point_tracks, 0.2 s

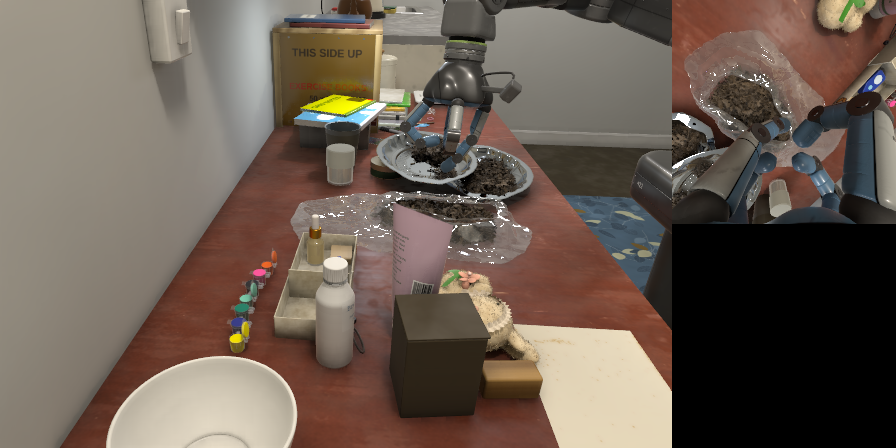R 172 -95 781, -11 96 27, -98 -15 14, 7, tips 0 0 147, 23 0 108, 0 23 108, -23 0 108. Camera 397, 1 -89 -45
0: (458.7, 82.6, 0.749)
1: (454.1, 163.2, 0.779)
2: (436.4, 160.9, 0.783)
3: (0.000, 0.000, 0.147)
4: (0.023, 0.000, 0.108)
5: (0.000, 0.023, 0.108)
6: (-0.023, 0.000, 0.108)

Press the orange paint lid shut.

0: (445.6, 108.1, 0.720)
1: (438.8, 191.8, 0.740)
2: (420.4, 188.5, 0.745)
